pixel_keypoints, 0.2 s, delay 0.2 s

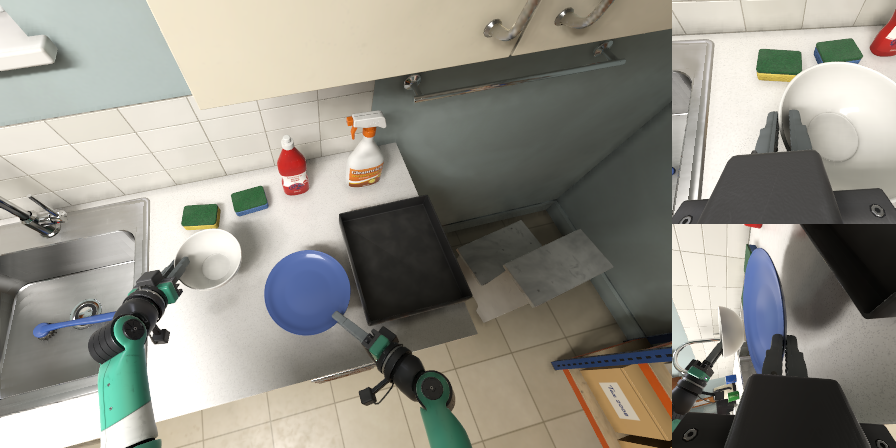R 7 210 711, -68 -34 65, 32 66 68, 3. L -359 90 735, -5 -39 92, 98 -19 -3, 11. Base. Head 0 63. Camera 1724, 0 -45 -89

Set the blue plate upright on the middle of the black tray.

R557665510518610518520616511 L333601492362554492354556493 E501500
